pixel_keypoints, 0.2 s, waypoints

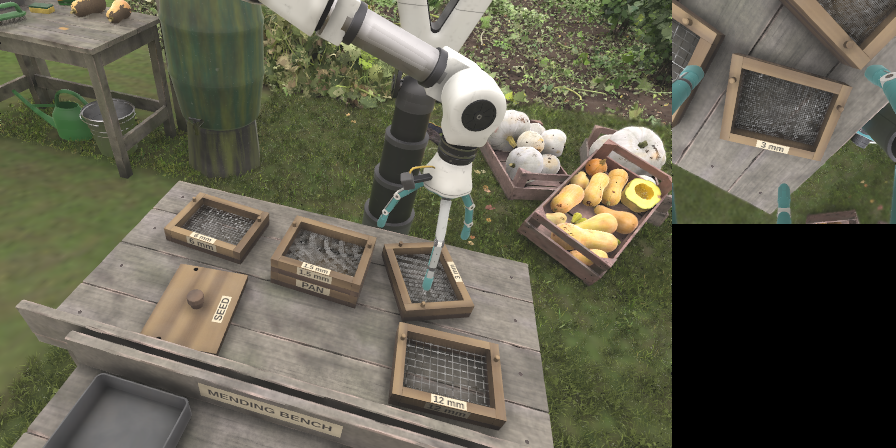R 169 42 791, -10 74 67, 11 -66 75, 175, tips 0 -96 200, 84 48 200, -83 48 200. Camera 1460, 10 -74 -66

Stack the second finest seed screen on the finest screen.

R613482526612610528582500519t500501501i500500500m500499500
